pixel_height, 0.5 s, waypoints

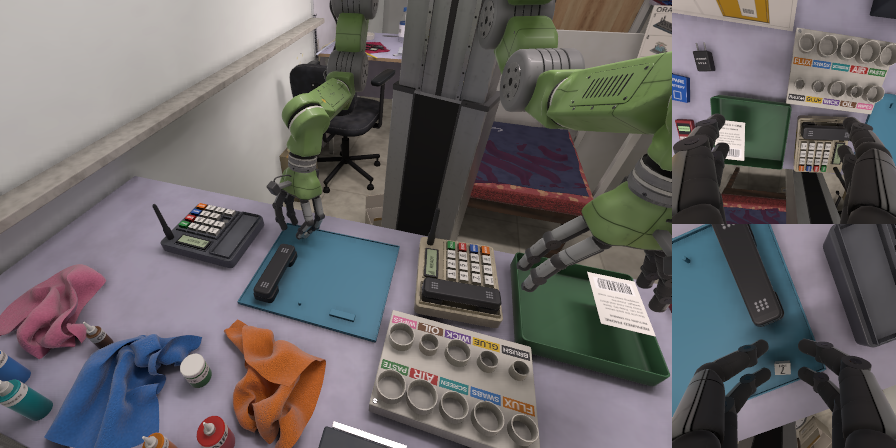R -106 531 572, -16 97 -19, -78 0 62, 32, tips 19 -24 147, 18 24 147, -18 24 147, -18 -24 147. L 325 362 271, 0 100 0, -97 0 22, 126, tips 18 74 147, 18 -74 147, -18 -74 147, -18 74 147. Base. Camera 579, -2 68 74, 100 3 0

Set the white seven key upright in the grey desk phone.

R297227042499497501499i500500501m500500500r500500500 L587282217 B500500500
